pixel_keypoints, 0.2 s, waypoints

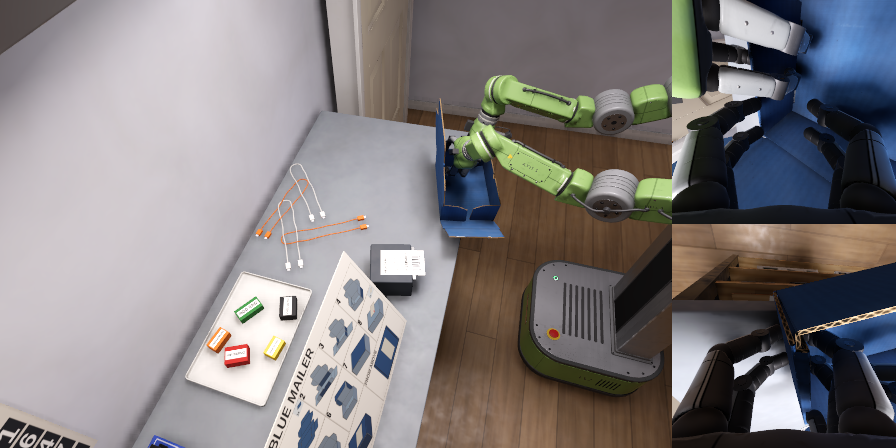R 431 -210 1396, -18 70 69, -23 66 -72, 3, tips 18 -7 141, 18 12 142, -18 19 144, -18 0 143. L 367 -207 1338, -9 -1 100, -1 100 1, 49, tips 19 32 147, 18 -32 146, -18 -32 147, -18 32 147. Base. Camera 1036, -9 -61 -79

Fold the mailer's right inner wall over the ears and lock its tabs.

R643363508629407505629410510t500514492i500471484m500465482r500533476 L629395505613417504614390505t500499500i500500500m500500500r500500500 B500500500
